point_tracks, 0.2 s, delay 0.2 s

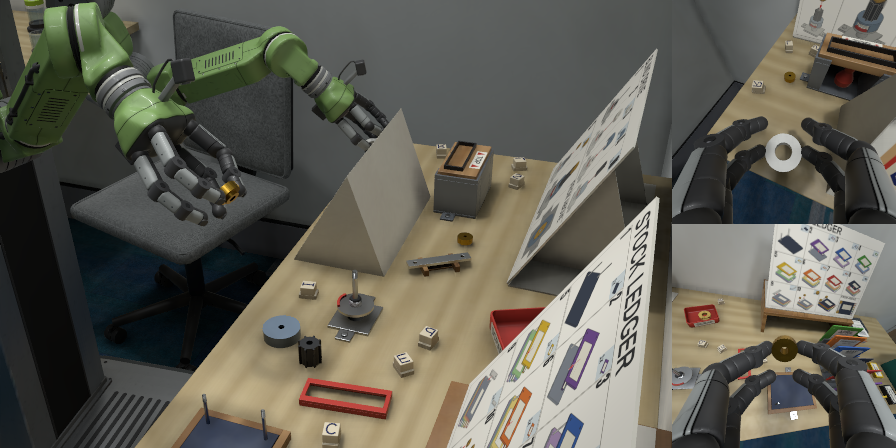R -133 -26 891, 66 74 -15, -44 21 -88, 23, tips 19 -18 147, 18 21 147, -18 17 146, -18 -18 146. L 84 -174 1586, 74 59 34, -2 51 -86, 36, tips 18 26 146, 18 -26 147, -18 -29 147, -18 28 147. Base. Camera 741, -3 -86 -51
0: (147.8, 121.4, 0.909)
1: (226.0, 195.8, 0.910)
2: (203.8, 202.9, 0.872)
3: (0.019, -0.018, 0.147)
4: (0.018, 0.021, 0.147)
5: (-0.018, 0.017, 0.146)
6: (-0.018, -0.018, 0.146)
10: (332.9, 95.9, 1.546)
11: (378.2, 140.9, 1.562)
12: (377.4, 128.9, 1.610)
13: (0.018, 0.026, 0.146)
14: (0.018, -0.026, 0.147)
15: (-0.018, -0.029, 0.147)
16: (-0.018, 0.028, 0.147)
base: (0.000, 0.000, 0.000)

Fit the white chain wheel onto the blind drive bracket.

0: (146.9, 121.2, 0.909)
1: (221.3, 196.8, 0.903)
2: (207.2, 201.4, 0.879)
3: (0.019, -0.013, 0.146)
4: (0.018, 0.013, 0.144)
5: (-0.018, 0.013, 0.145)
6: (-0.018, -0.013, 0.145)
10: (305.9, 75.2, 1.484)
11: (349.5, 126.1, 1.490)
12: (354.2, 113.7, 1.539)
13: (0.018, 0.027, 0.146)
15: (-0.018, -0.024, 0.147)
16: (-0.018, 0.024, 0.146)
